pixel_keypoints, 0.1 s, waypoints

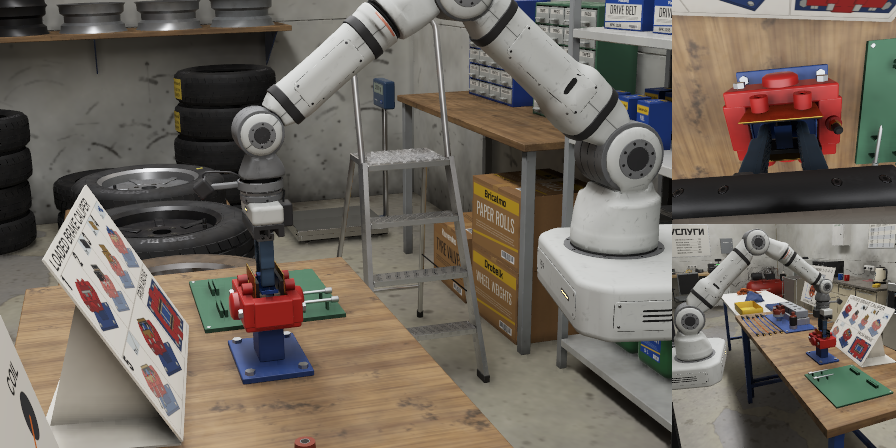R -109 78 1454, 3 97 26, -25 -24 94, 27. Base. Camera 589, -3 -96 -26

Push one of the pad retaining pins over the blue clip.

R430416503437534503430522503 B500500500
